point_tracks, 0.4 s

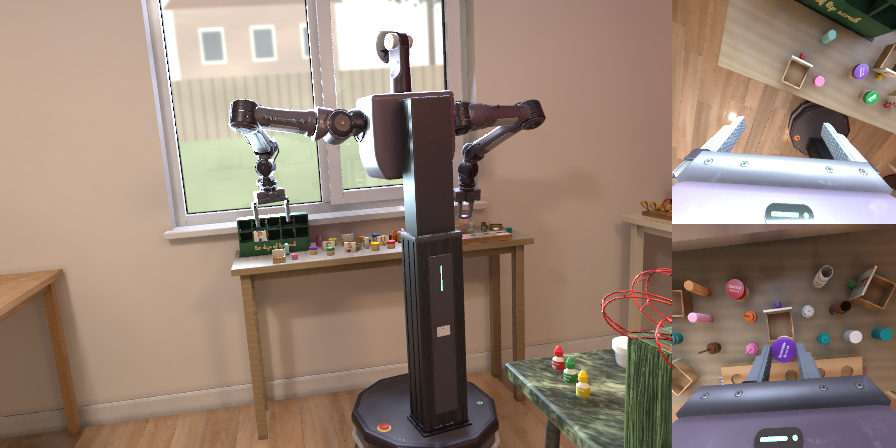R 564 -40 2158, 4 90 42, 99 -10 12, 34. L -241 -12 1892, 11 97 20, 91 -18 38, 110. Base. Camera 481, -7 -98 -17
0: (465.7, 188.2, 2.107)
1: (457.9, 214.4, 2.155)
2: (469.7, 213.2, 2.162)
10: (267.9, 189.0, 1.868)
11: (288.1, 217.0, 1.917)
12: (255.7, 223.0, 1.867)
base: (0.000, 0.000, 0.000)

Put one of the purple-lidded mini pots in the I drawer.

0: (465.7, 188.2, 2.107)
1: (458.4, 214.4, 2.156)
2: (469.1, 213.3, 2.161)
10: (269.0, 194.1, 1.864)
11: (290.3, 220.3, 1.920)
12: (259.7, 229.0, 1.859)
